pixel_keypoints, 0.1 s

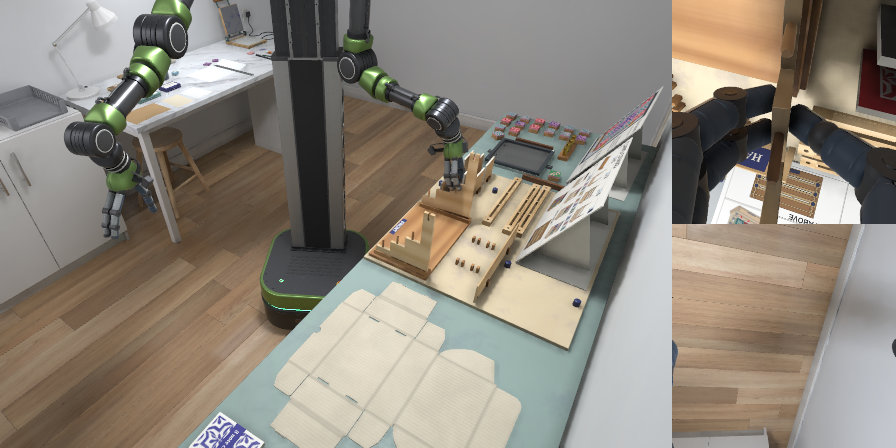R -507 -12 1121, -3 89 46, -33 43 -84, 126, tips 0 -75 146, 12 74 147, -12 74 147. L 381 -122 1416, 13 96 24, 60 -27 75, 2, tips 0 9 144, 12 -11 146, -12 -11 147. Base. Camera 914, -3 -79 -61

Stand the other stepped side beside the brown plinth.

R288424500317474500276511500 L611390484617444492616446497t500476486i500522488m500524488 B500500500
